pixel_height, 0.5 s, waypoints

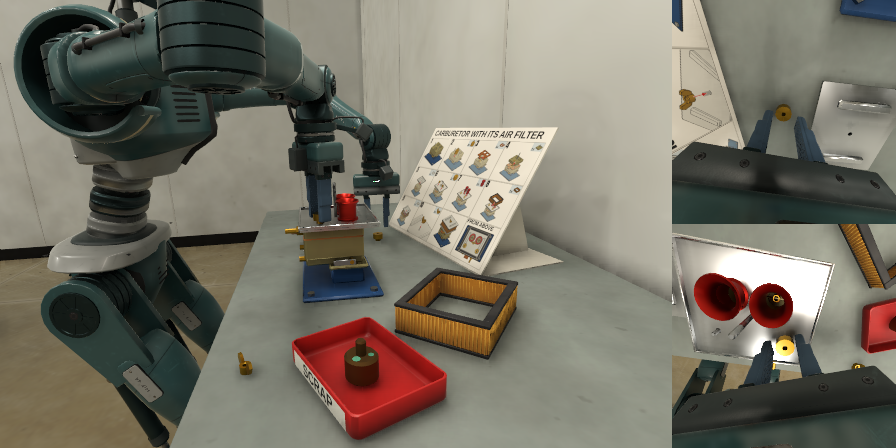R -36 150 665, -1 100 1, 45 2 -89, 31. L 91 248 951, 0 100 -1, -100 0 4, 31. Base. Camera 295, -1 25 97, 100 5 0

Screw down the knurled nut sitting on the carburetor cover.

R319212145500486500485 L376221048
